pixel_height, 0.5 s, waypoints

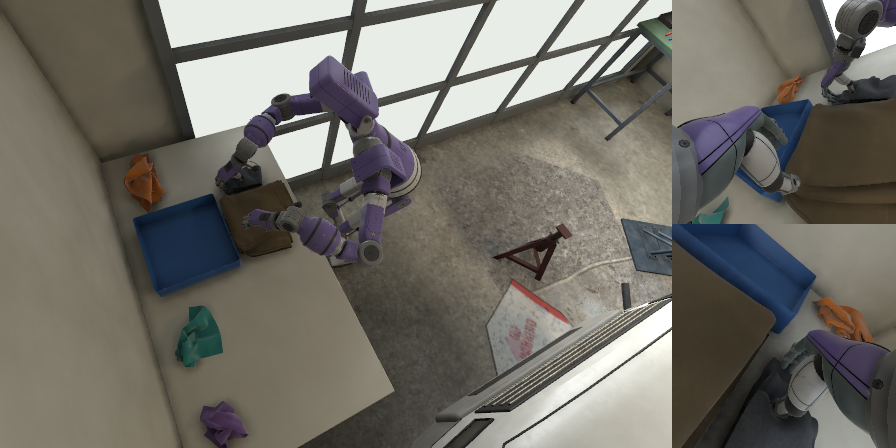R -251 1449 929, 6 100 4, -88 8 -47, 50, tips 14 14 124, 21 79 126, 4 79 126, -13 80 122. L -105 1305 665, -16 99 5, 94 17 -31, 51, tips 15 -14 124, 21 -80 126, 4 -80 126, -12 -81 122. Base. Camera 1469, 13 87 47, 99 -15 0

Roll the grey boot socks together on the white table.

R231185017497500503501t500500500i500499500m500499500r500499500 L257225164500500500499t500500500i500501500m500501500r500501500 B499500500
